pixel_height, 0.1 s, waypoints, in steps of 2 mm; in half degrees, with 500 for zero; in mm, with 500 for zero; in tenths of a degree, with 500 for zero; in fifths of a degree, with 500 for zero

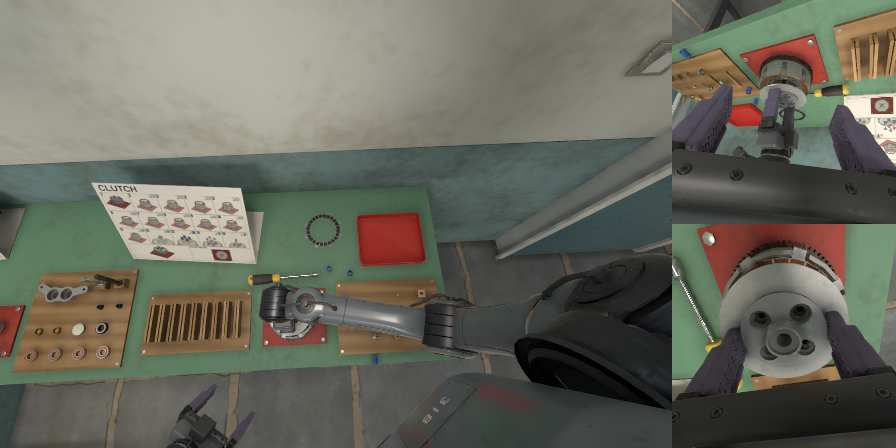R -131 902 77, 0 100 0, 6 0 -100, 78. L -234 765 -131, 29 83 47, -86 2 50, 94. Base. Head -39 69. Camera 1774, 0 93 36, 100 0 0

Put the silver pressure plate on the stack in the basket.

R289313434501501500490 L228405505 B500500500
